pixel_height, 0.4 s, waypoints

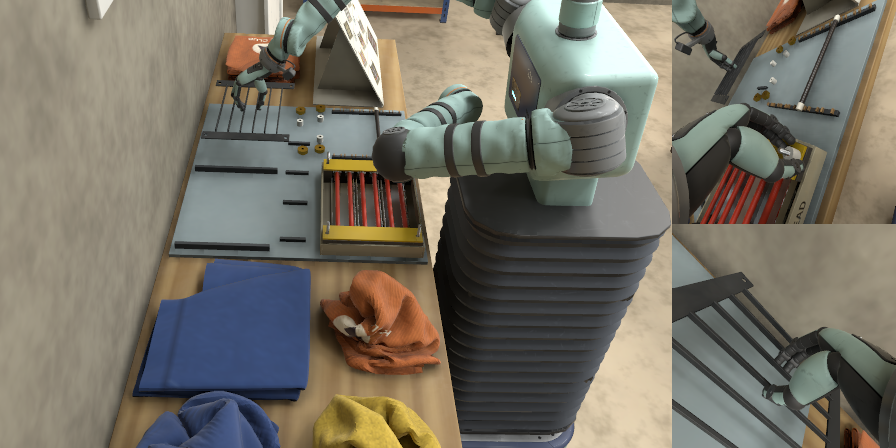R -168 836 1389, 0 100 0, -100 0 0, 25, tips 13 20 104, 21 58 105, 5 58 105. L 205 862 1223, -1 100 -2, 87 0 -49, 19, tips 13 -23 105, 20 -55 105, 5 -55 105. Base. Camera 927, 3 66 75, 100 -5 0

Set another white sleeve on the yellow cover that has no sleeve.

R246119085500500500485t503528490i497485495m500488496 L401151102500500500501t500500500i500500500m500500500 B500501500
